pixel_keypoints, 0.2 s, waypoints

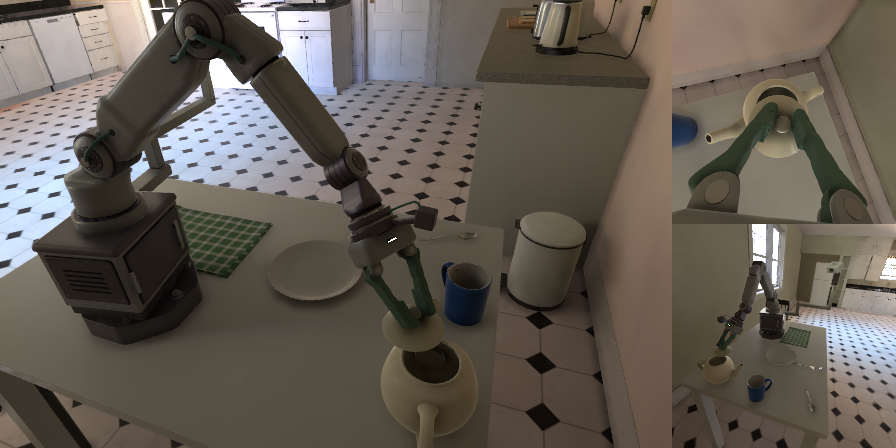R 109 120 562, 44 90 0, -78 38 -50, 17. Camera 601, -5 -84 -55

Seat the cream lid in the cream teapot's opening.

R556538486600652478590664493
